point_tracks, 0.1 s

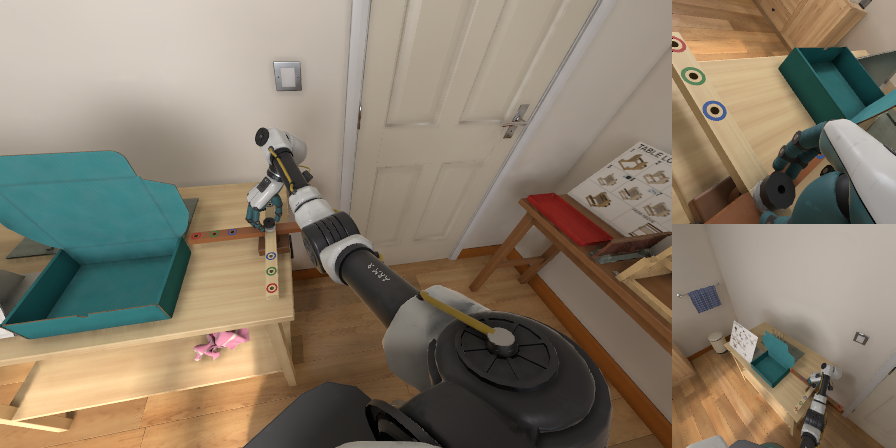R -200 -7 730, -4 71 70, -78 42 -47, 39, tips 15 20 124, 24 74 126, 6 74 126, -10 40 66, -22 39 59. Base. Head -40 42. Camera 622, 4 -71 -70
0: (260.7, 187.8, 0.646)
1: (276.5, 216.7, 0.743)
2: (258.6, 224.9, 0.716)
3: (0.015, 0.020, 0.124)
4: (0.024, 0.074, 0.126)
5: (0.006, 0.074, 0.126)
6: (-0.010, 0.040, 0.066)
7: (-0.022, 0.039, 0.059)
base: (0.000, 0.000, 0.000)
head: (-0.696, 0.734)

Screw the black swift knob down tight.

0: (260.8, 188.0, 0.645)
1: (276.7, 216.6, 0.743)
2: (258.8, 225.1, 0.715)
5: (0.007, 0.073, 0.125)
7: (-0.021, 0.039, 0.059)
head: (-0.695, 0.733)
